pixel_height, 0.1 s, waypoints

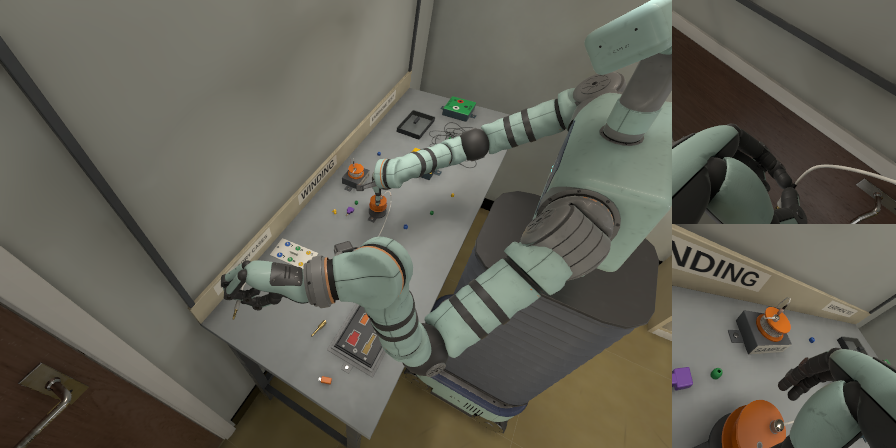R 103 819 796, -2 100 0, -1 0 100, 60, tips 13 3 104, 18 75 105, 3 76 105. L -153 445 232, -69 71 -13, 72 69 -5, 0, tips 15 -31 91, 16 -45 92, 5 -37 56. Base. Camera 906, -3 77 64, 100 3 0

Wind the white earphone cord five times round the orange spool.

R377194083501515497499t500500500i500500500m500500500 L235301461500501500501t501496498i500502499m500500499 B500500500
